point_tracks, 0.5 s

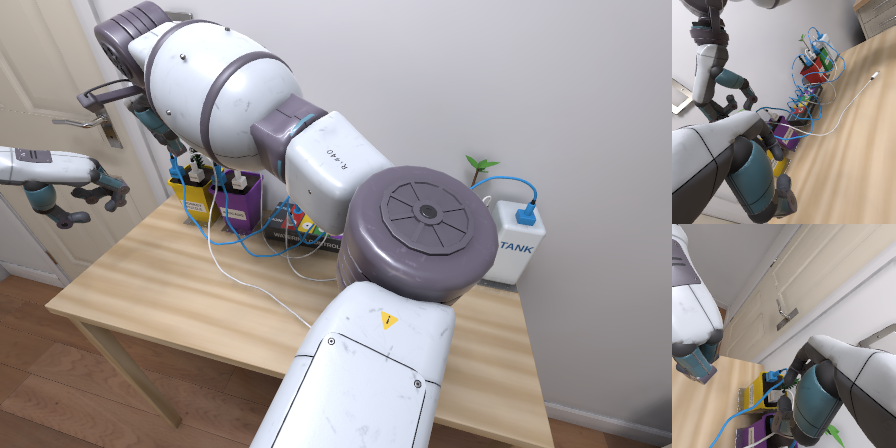R -339 -159 647, 8 60 79, -70 -54 47, 10, tips 24 37 133, 26 80 136, 8 54 93. L -449 -19 599, 1 60 80, -81 48 -35, 14, tips 24 -33 132, 26 -80 135, 9 -54 93. Base. Camera 578, 2 -76 -65
0: (137.7, 92.1, 0.551)
1: (174.4, 149.4, 0.640)
2: (167.9, 143.3, 0.654)
3: (0.024, 0.037, 0.133)
4: (0.026, 0.080, 0.136)
5: (0.008, 0.054, 0.093)
10: (54.9, 166.5, 0.503)
11: (90.9, 217.4, 0.593)
12: (109.7, 209.1, 0.605)
13: (0.024, -0.033, 0.132)
14: (0.026, -0.080, 0.135)
15: (0.009, -0.054, 0.093)
base: (0.000, 0.000, 0.000)

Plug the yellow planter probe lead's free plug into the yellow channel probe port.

0: (147.1, 137.8, 0.475)
1: (182.4, 200.7, 0.555)
2: (181.7, 190.4, 0.574)
3: (0.024, 0.036, 0.134)
4: (0.025, 0.080, 0.136)
10: (83.7, 166.0, 0.486)
11: (114.5, 218.9, 0.575)
12: (133.6, 211.0, 0.587)
13: (0.024, -0.034, 0.133)
14: (0.026, -0.082, 0.135)
base: (0.000, 0.000, -0.001)
